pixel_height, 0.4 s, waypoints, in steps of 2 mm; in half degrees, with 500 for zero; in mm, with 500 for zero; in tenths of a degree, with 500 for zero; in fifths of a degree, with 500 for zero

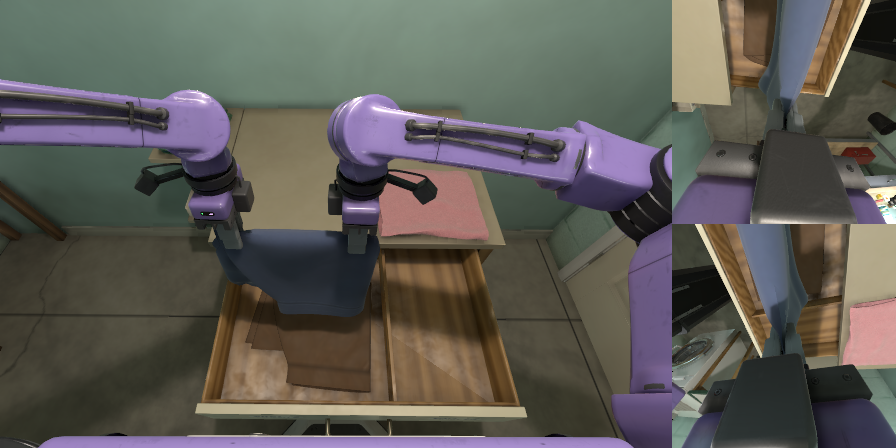R 35 462 286, 0 99 -14, 5 14 99, 10. L -171 461 294, -1 99 -13, -3 -13 -99, 9. Base. Head 0 55. Camera 1515, 0 82 57, 100 0 0

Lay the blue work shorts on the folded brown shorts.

R368342489476502502496 L241335488475502501495 B500500500
